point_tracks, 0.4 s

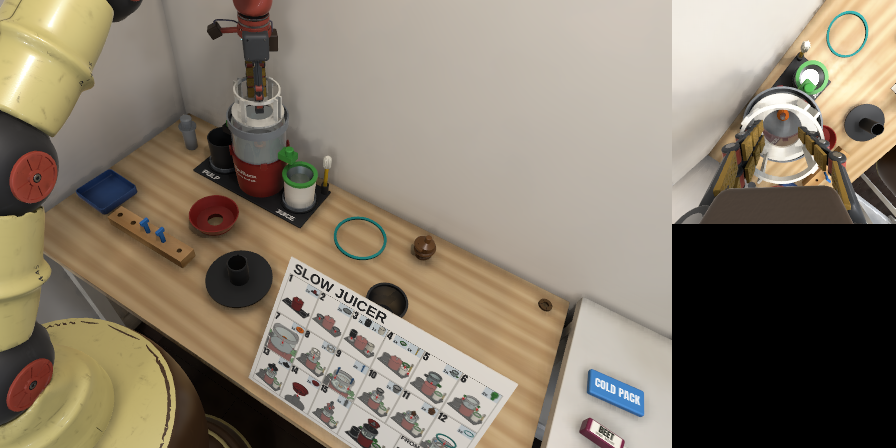R -183 -294 1010, -9 62 78, 20 78 -60, 65. Base. Camera 904, 9 -62 -78
0: (254.5, 50.5, 0.917)
1: (255.7, 87.5, 1.035)
2: (258.9, 109.3, 0.984)
base: (0.000, 0.000, 0.000)

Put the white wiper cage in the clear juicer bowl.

0: (255.6, 71.5, 0.956)
1: (256.5, 104.9, 1.074)
2: (259.7, 126.8, 1.023)
